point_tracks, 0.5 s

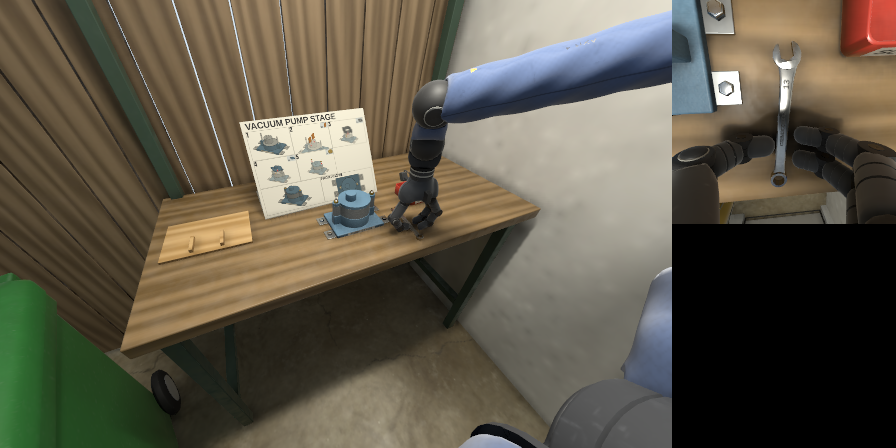R 235 9 730, 8 76 65, 95 -25 18, 21, tips 0 -22 159, 15 21 160, -15 21 160. Base. Head -13 39. Camera 473, 0 -77 -63
0: (416.6, 193.5, 0.652)
1: (405.0, 227.5, 0.726)
2: (416.6, 224.3, 0.733)
3: (0.000, -0.022, 0.159)
4: (0.015, 0.021, 0.160)
5: (-0.015, 0.021, 0.160)
base: (0.000, 0.000, 0.000)
head: (-0.223, 0.680)

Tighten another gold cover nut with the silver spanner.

0: (416.6, 193.5, 0.652)
1: (406.6, 227.1, 0.727)
2: (414.9, 224.7, 0.732)
3: (0.000, -0.017, 0.159)
4: (0.015, 0.013, 0.160)
5: (-0.015, 0.015, 0.160)
